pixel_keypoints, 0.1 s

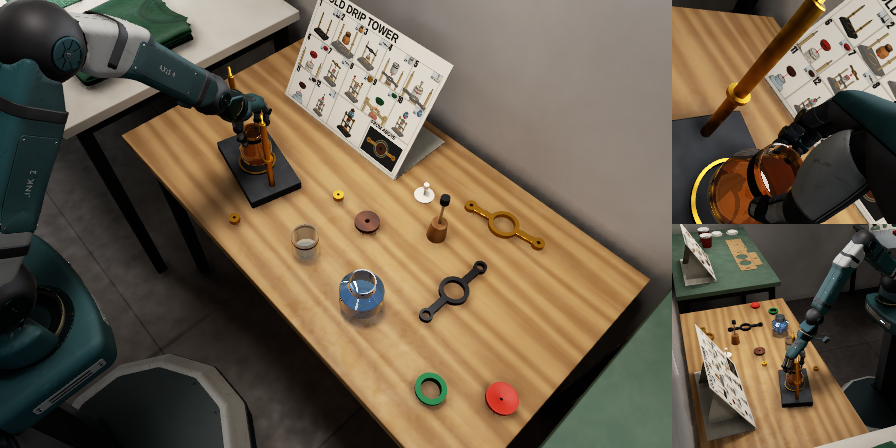R -192 -209 1168, 0 57 82, 49 -72 50, 44, tips 16 16 124, 24 74 125, 6 75 125. Base. Camera 966, 0 -57 -82

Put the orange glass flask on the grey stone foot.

R409305501410376505422355498t502526494i499487498m500486496
